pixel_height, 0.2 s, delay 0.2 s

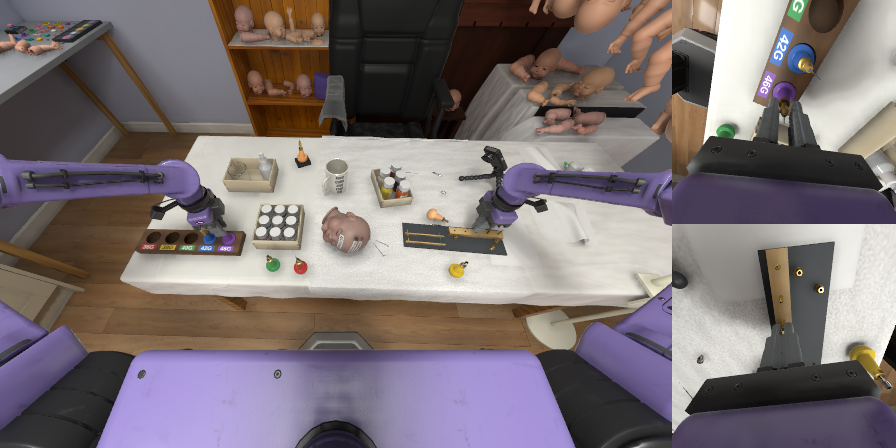R 448 602 363, 1 100 0, -1 0 -100, 4. L -338 561 334, 0 100 0, -23 0 97, 18. Base. Head 0 58. Camera 651, 0 85 53, 100 0 0

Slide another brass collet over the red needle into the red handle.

R477219100500500500496 L219228091500384500500 B500500500 E500499
